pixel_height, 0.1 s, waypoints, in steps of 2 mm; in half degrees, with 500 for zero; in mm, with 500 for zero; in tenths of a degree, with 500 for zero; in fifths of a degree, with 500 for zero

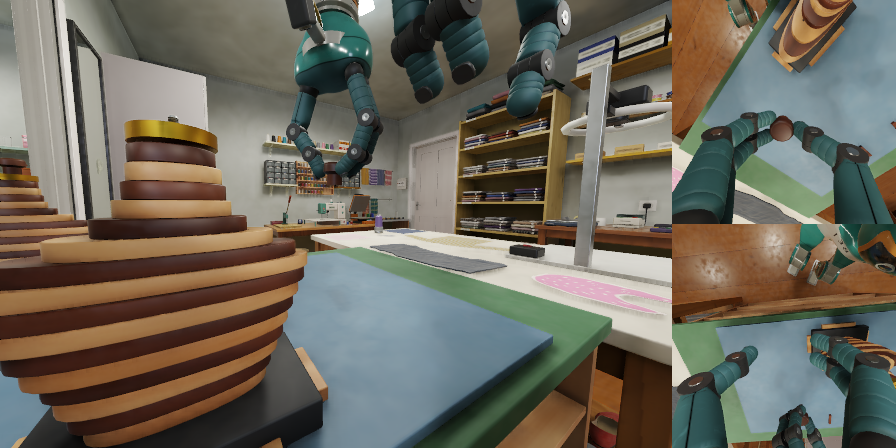R 90 -74 138, -1 100 0, -89 -1 -45, 58, tips 0 -38 145, 12 37 146, -12 37 147. L -4 -46 266, 1 100 0, -92 0 40, 17, tips 0 17 145, 12 -17 146, -12 -18 146. Base. Head 0 5. Camera 1032, 0 9 100, 100 0 0

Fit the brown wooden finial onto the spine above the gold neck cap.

R490076553500500500501t500501500i500500500m500501500 L278077572499483501486t500487495i500511496m500511497 B500500500 E500501
